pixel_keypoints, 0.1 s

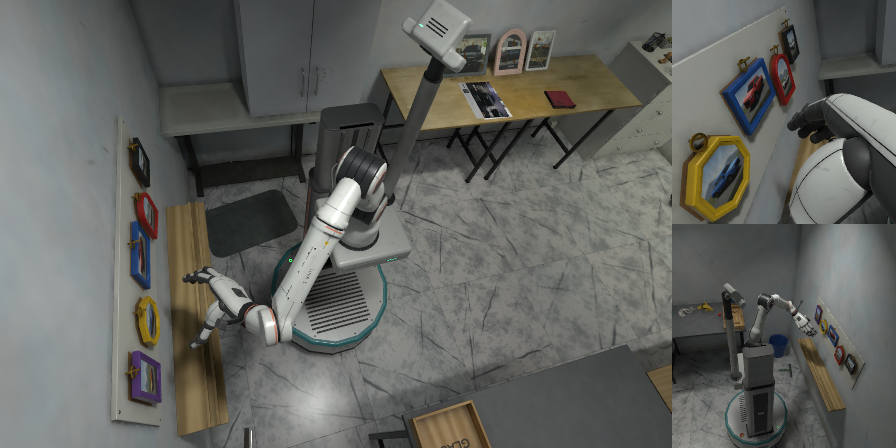R -398 237 1008, -81 45 37, -25 -84 47, 136, tips 21 -27 169, 30 159 171, 6 160 172, -18 161 166, -38 151 143. Base. Camera 1419, 12 -51 -85

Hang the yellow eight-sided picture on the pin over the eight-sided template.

done
